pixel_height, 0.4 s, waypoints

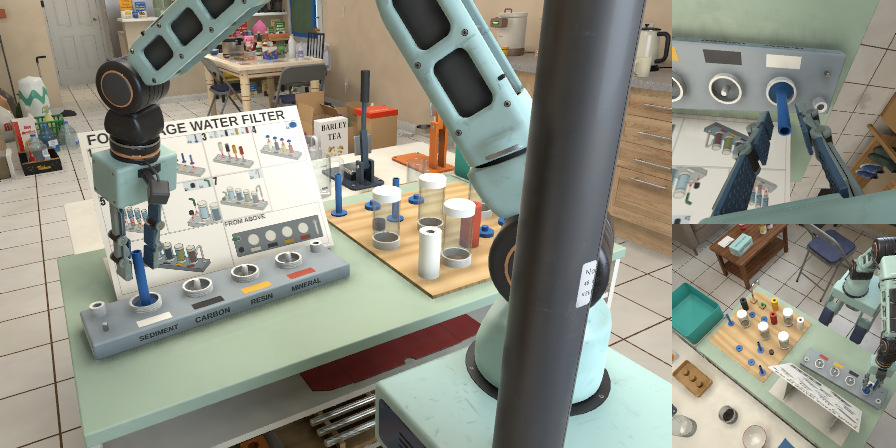R -311 370 740, -20 97 17, -61 1 -79, 34. Base. Camera 483, -1 39 92, 100 2 0

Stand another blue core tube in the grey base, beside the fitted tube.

R154220169500503500500 B500500500
